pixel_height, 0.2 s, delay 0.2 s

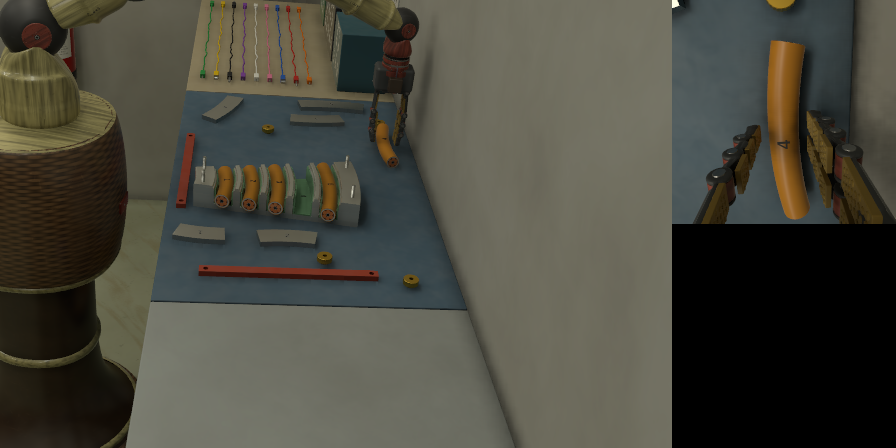R 209 893 1937, -1 100 0, 100 1 6, 47. Base. Camera 935, 5 51 86, 100 -10 0

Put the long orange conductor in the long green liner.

R383140024501500500474 B500500500
